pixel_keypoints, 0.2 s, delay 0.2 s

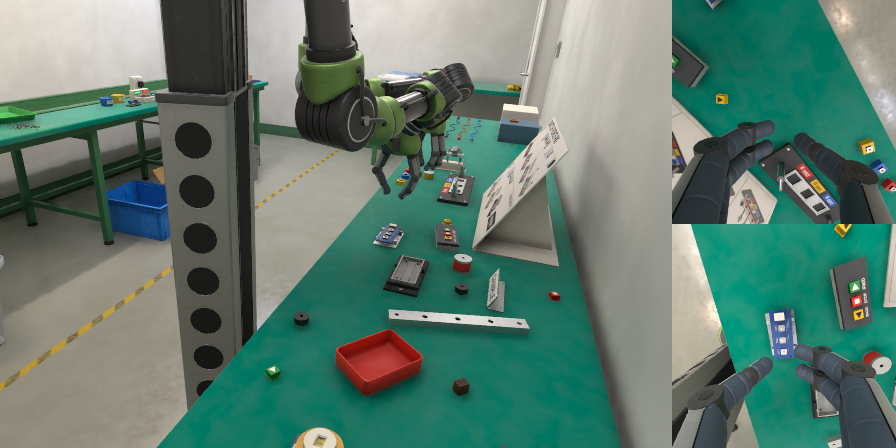R 140 -81 1097, -5 91 40, 92 20 -33, 22, tips 0 -20 145, 12 19 147, -12 19 147. L 251 -170 1302, -5 91 40, -48 -38 79, 20, tips 0 19 146, 12 -18 147, -12 -18 147. Base. Camera 490, 5 -91 -40

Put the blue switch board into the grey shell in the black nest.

R559413532546482531565486529t500500501i500500500m500500500 L594343500583404502594411497t500500500i500500500m500500500
